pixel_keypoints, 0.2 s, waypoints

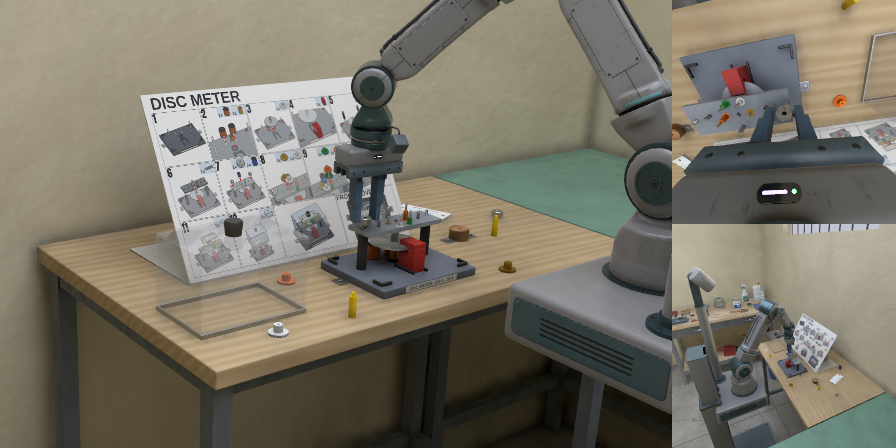R 49 -17 1720, -6 95 31, -83 13 -55, 30. Base. Camera 631, 5 -95 -31

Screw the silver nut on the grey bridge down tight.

R533382500538481501517487498
